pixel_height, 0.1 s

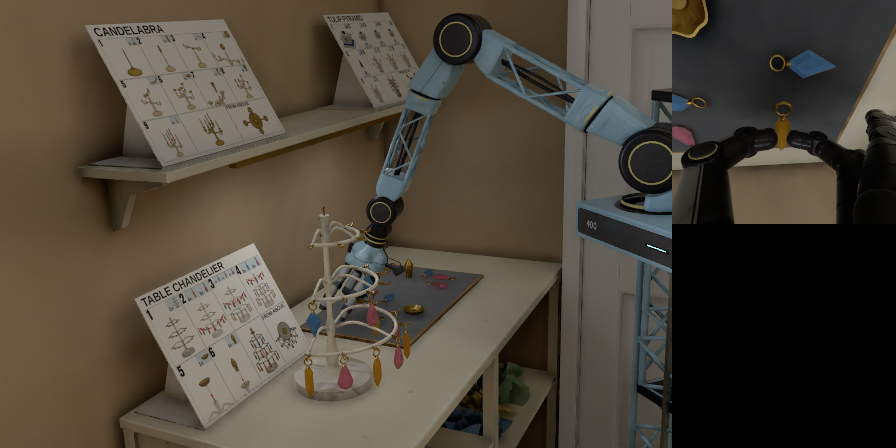R 12 730 1945, -32 94 13, -54 -6 -84, 10, tips 0 -20 157, 30 110 168, 0 13 160, -30 110 168. Base. Camera 788, -1 26 97, 100 5 0

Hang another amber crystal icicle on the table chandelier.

R363287101499485498490t500503499i500495503m500495498r500493504 B500500500
